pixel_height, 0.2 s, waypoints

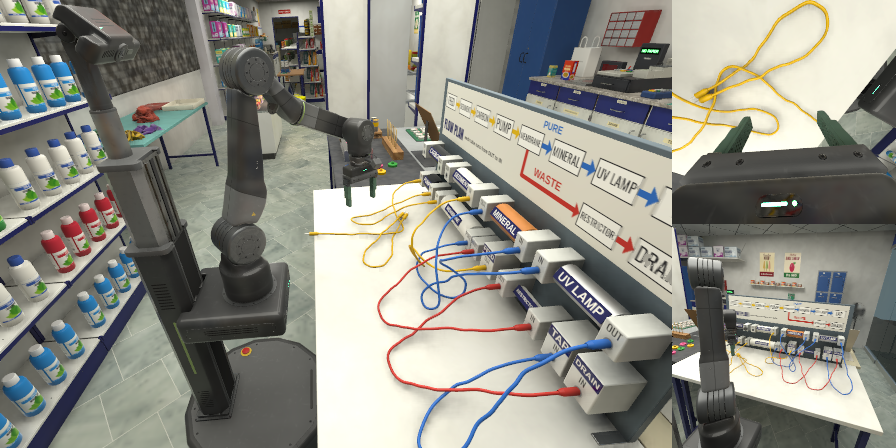R 62 487 994, 2 100 -3, -80 0 -60, 94. Base. Camera 635, -2 51 86, 100 5 0

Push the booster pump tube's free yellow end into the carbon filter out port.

R363201137501529500496 B500500500
